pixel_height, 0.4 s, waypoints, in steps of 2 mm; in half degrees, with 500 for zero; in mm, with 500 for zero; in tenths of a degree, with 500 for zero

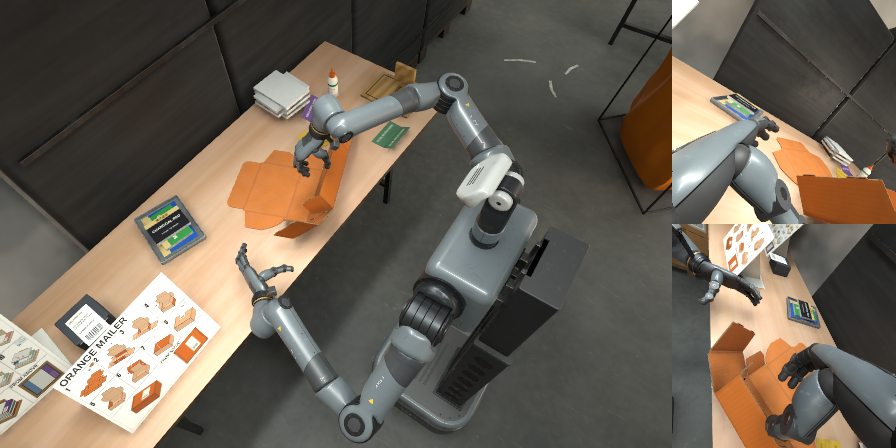R -102 1098 858, 26 96 2, -96 26 -11, 48, tips 17 15 123, 26 79 125, 6 79 125, -15 79 121. L -252 1221 621, 40 28 88, 91 3 -42, 96, tips 17 34 108, 31 -127 109, 6 -128 110, -20 -128 107. Base. Camera 2237, -3 86 51, 100 4 0

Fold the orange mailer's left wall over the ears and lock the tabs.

R322160567500531485503t500498500i500502500m500502500r500502500 L268255508500500500500t500500500i500500500m500500500r500501500 B500500500
